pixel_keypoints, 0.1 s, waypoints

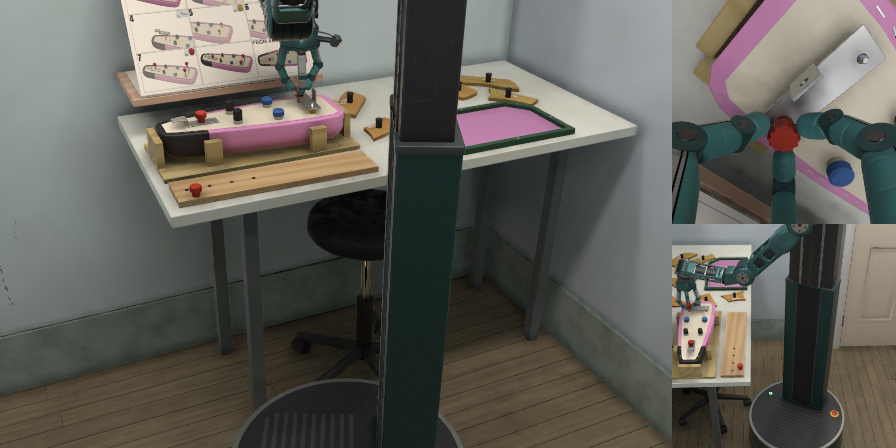R -86 -329 1841, -1 87 49, -78 30 -55, 24, tips 0 -21 152, 17 10 151, -18 10 152. Base. Camera 1549, 1 -87 -49

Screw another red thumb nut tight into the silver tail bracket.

R463218502470289501457294503t500502499i501500500m500500500 B500500500
